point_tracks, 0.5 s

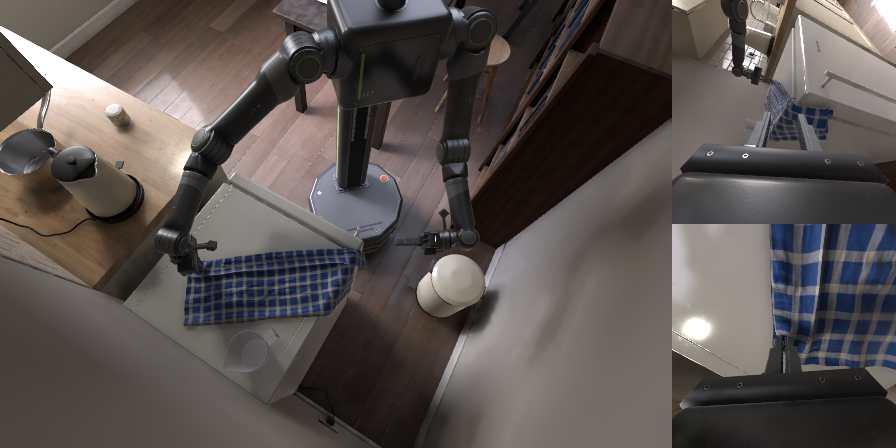R -440 130 1117, -2 40 92, 23 89 -38, 3. L 202 58 1120, -99 5 14, 14 14 98, 37. Camera 1103, 1 -40 -92
0: (183.3, 251.4, 1.007)
1: (197.4, 260.1, 1.121)
2: (198.0, 266.8, 1.112)
10: (436.5, 239.5, 1.104)
11: (397.7, 241.9, 1.148)
12: (398.3, 240.3, 1.092)

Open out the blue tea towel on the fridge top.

0: (184.2, 252.1, 1.015)
1: (198.0, 260.3, 1.130)
2: (198.7, 267.8, 1.120)
10: (436.5, 239.5, 1.104)
11: (397.7, 241.8, 1.148)
12: (398.3, 240.2, 1.092)
